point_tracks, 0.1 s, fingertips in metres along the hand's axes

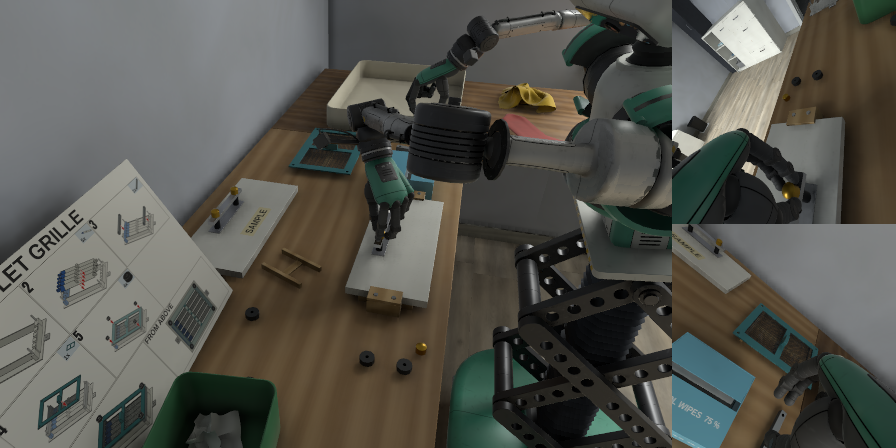R 230 -284 1248, 0 81 58, -97 -15 21, 34, tips 14 23 124, 24 71 126, 7 72 126, -10 40 66, -21 39 60. L 87 12 959, 1 82 58, -39 -53 75, 13, tips 16 -31 124, 25 -58 127, 6 -60 126, -9 -42 56, -22 -41 51. Camera 638, 0 -82 -57
0: (431.2, 63.7, 1.178)
1: (436.4, 112.2, 1.242)
2: (415.1, 110.0, 1.254)
3 thumb: (0.014, 0.023, 0.124)
4 index: (0.024, 0.071, 0.126)
5 middle: (0.007, 0.072, 0.126)
6 ring: (-0.010, 0.040, 0.066)
7 little: (-0.021, 0.039, 0.060)
10: (382.7, 175.3, 0.890)
11: (375.8, 224.6, 0.971)
12: (383.5, 233.7, 0.947)
13 thumb: (0.016, -0.031, 0.124)
14 index: (0.025, -0.058, 0.127)
15 middle: (0.006, -0.060, 0.126)
16 ring: (-0.009, -0.042, 0.056)
17 little: (-0.022, -0.041, 0.051)

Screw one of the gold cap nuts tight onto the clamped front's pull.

0: (431.1, 63.8, 1.179)
1: (436.3, 112.3, 1.243)
2: (415.0, 110.1, 1.254)
3 thumb: (0.015, 0.022, 0.124)
10: (382.7, 175.1, 0.890)
11: (374.7, 222.9, 0.976)
12: (384.9, 234.9, 0.943)
13 thumb: (0.016, -0.025, 0.124)
14 index: (0.024, -0.066, 0.126)
15 middle: (0.006, -0.067, 0.125)
16 ring: (-0.009, -0.041, 0.058)
17 little: (-0.021, -0.041, 0.052)
